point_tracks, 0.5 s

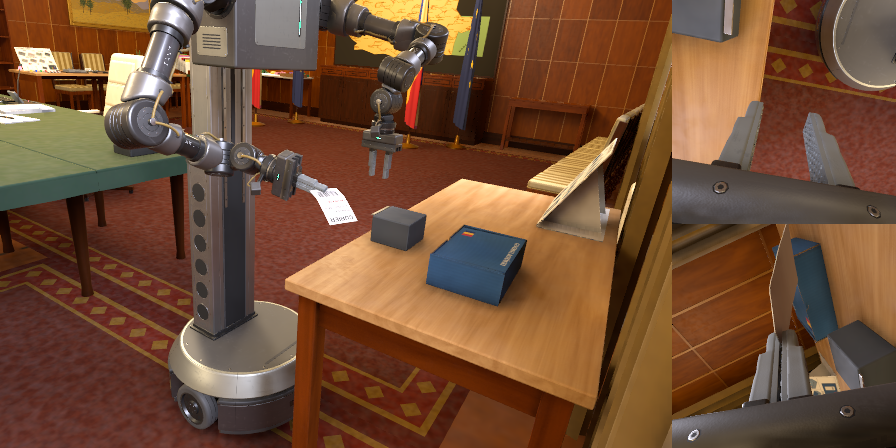R -36 -82 1093, 89 39 -23, -21 81 54, 0. L 128 -152 1356, -7 94 34, -82 -25 51, 36. Base. Camera 469, 7 -94 -35
0: (277.3, 170.8, 1.121)
1: (321.0, 185.3, 1.088)
2: (319.4, 192.4, 1.099)
10: (382.0, 131.6, 1.315)
11: (369.6, 170.2, 1.371)
12: (386.0, 173.8, 1.342)
base: (0.000, 0.000, 0.000)

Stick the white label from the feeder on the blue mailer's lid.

0: (277.1, 170.8, 1.121)
1: (320.9, 185.3, 1.087)
2: (319.2, 192.5, 1.098)
10: (381.9, 131.5, 1.315)
11: (369.5, 170.2, 1.370)
12: (385.9, 173.8, 1.342)
base: (0.026, 0.000, -0.002)
